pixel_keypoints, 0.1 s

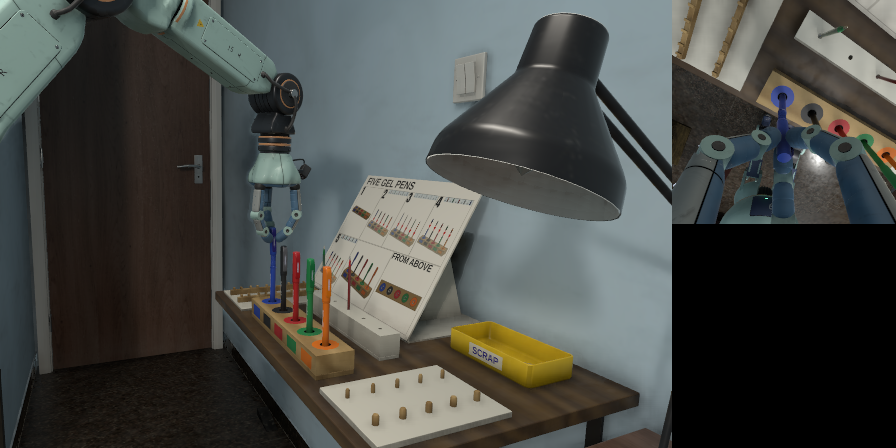R -116 19 935, -3 99 13, 44 13 -89, 6, tips 0 -12 146, 9 5 146, -10 5 146. Base. Camera 309, 2 -99 -13

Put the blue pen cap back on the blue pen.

R438432503434526500438530506t500512494i483491489m515492491
